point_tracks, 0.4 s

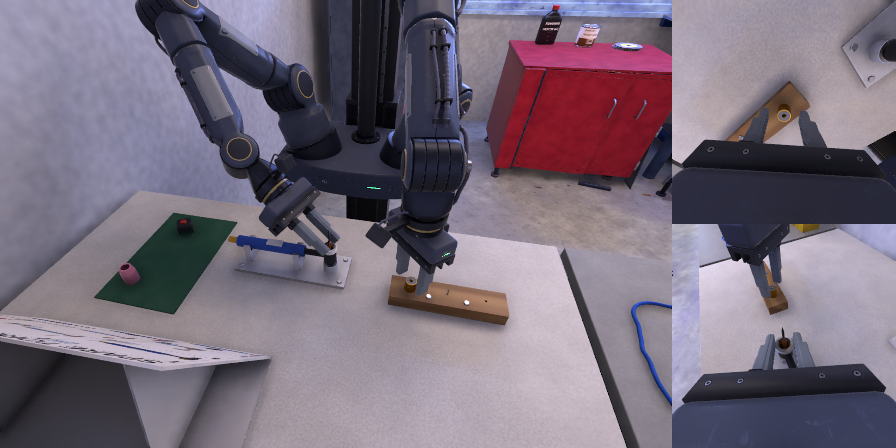R -16 34 635, 71 70 3, -53 56 -63, 25. L 132 92 598, 2 76 65, -48 -56 67, 44. Base. Camera 519, -2 -76 -65
0: (280.0, 195.5, 0.631)
1: (333.0, 234.1, 0.649)
2: (319.5, 248.8, 0.620)
10: (420.7, 223.9, 0.519)
11: (399.9, 264.3, 0.619)
12: (423.0, 288.7, 0.576)
base: (0.000, 0.000, 0.000)

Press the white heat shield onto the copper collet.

0: (280.3, 196.9, 0.633)
1: (336.0, 232.2, 0.657)
2: (316.7, 253.4, 0.615)
10: (419.5, 229.9, 0.528)
11: (405.9, 276.1, 0.614)
12: (414.3, 285.1, 0.598)
